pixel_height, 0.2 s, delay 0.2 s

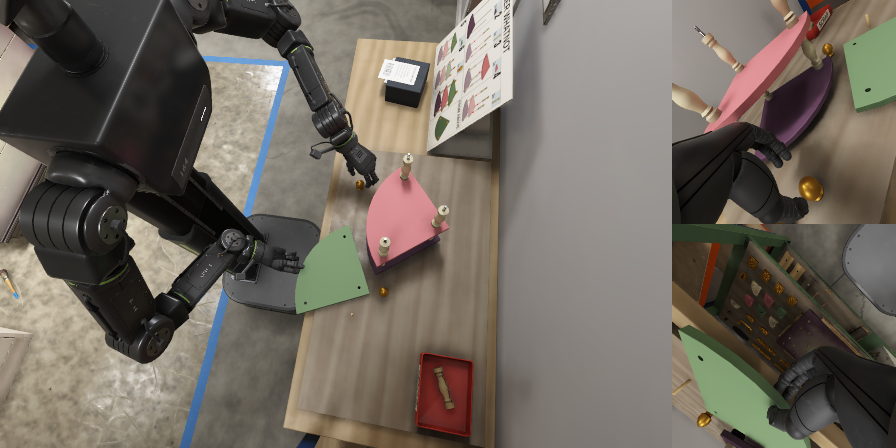R -172 924 207, 98 -9 -17, 9 100 -2, 14, tips 13 27 103, 19 54 105, 5 55 104, -8 34 55, -18 33 50. L -4 869 447, 0 100 0, -79 0 61, 42, tips 12 -12 104, 20 -67 106, 5 -67 105, -8 -34 55, -18 -33 50. Base. Camera 941, -8 94 34, 100 8 0

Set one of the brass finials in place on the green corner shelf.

R305267018500500500491t500506499i500496499m500496500r500500499l500500499 L360177072500500500501t500501500i500500499m500500500r500500500l500500499 B500500500
